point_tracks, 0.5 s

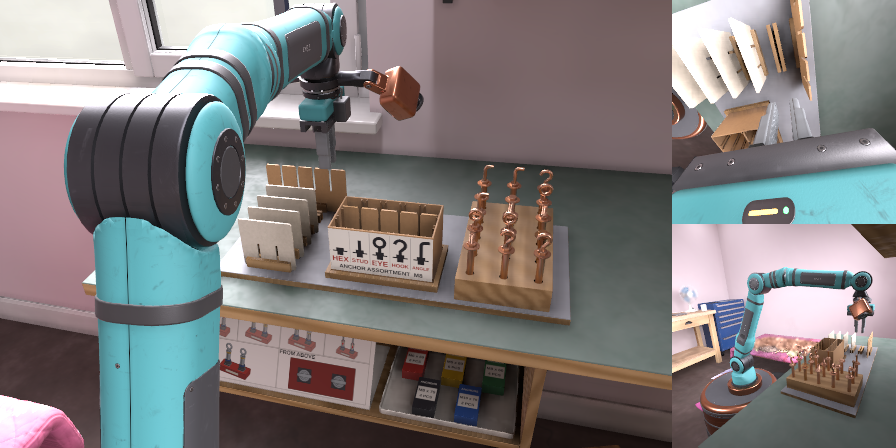R -15 -116 1076, 7 85 52, 30 -52 80, 18. Base. Camera 613, -6 -85 -53
0: (320.8, 93.0, 1.013)
1: (323.2, 162.4, 1.060)
2: (329.7, 153.2, 1.091)
base: (0.000, 0.000, 0.000)

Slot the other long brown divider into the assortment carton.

0: (296.3, 92.3, 1.072)
1: (299.3, 157.9, 1.121)
2: (306.1, 149.3, 1.151)
